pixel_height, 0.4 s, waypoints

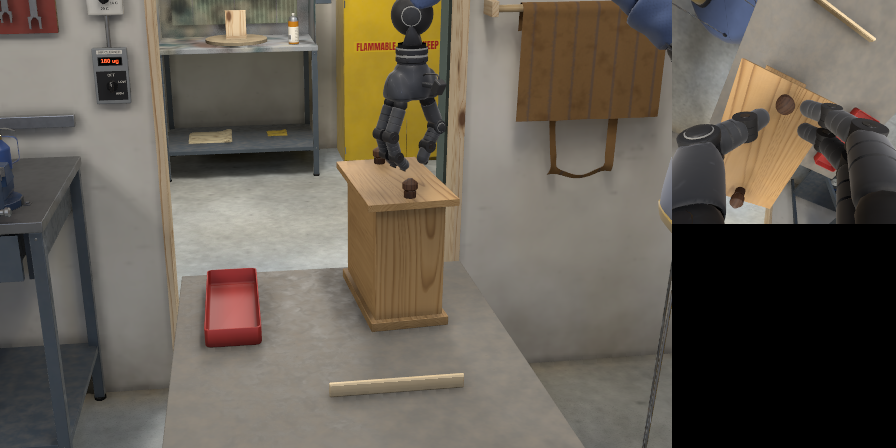R 139 444 1600, 1 100 -2, -84 0 -55, 34, tips 0 -29 176, 15 28 178, -15 28 178. Base. Camera 797, 0 34 94, 100 1 0

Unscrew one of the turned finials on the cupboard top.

R410180303501541499501t500500500i500500500m500500500 B500500500
